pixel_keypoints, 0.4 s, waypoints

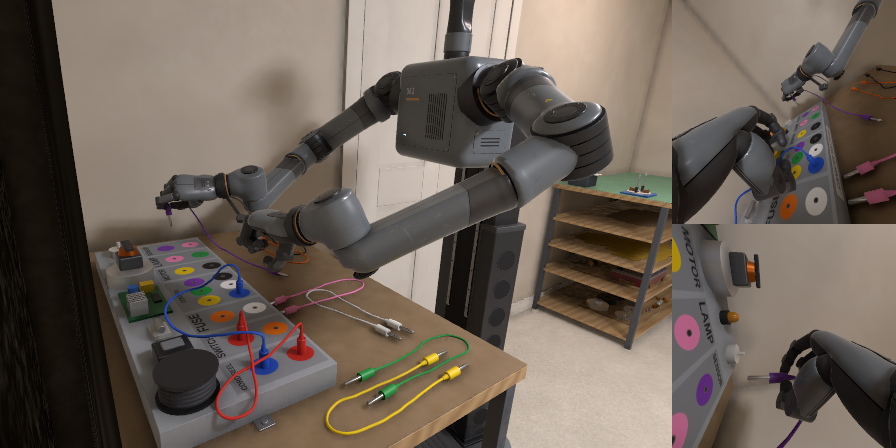R -423 -44 1010, -83 36 43, -52 -22 -82, 0, tips 15 35 107, 25 58 108, 6 45 63, -14 43 57. L -140 61 740, -43 74 52, 67 65 -37, 9, tips 17 -28 107, 26 -64 109, 6 -44 75, -13 -40 67. Base. Camera 408, 4 -96 -28

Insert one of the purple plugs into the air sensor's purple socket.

R359469520326489514320488513t503507497i500493497m500500500r500499500 L447474500429558498417539501t500500500i500499500m500500500r500500500 B500500500
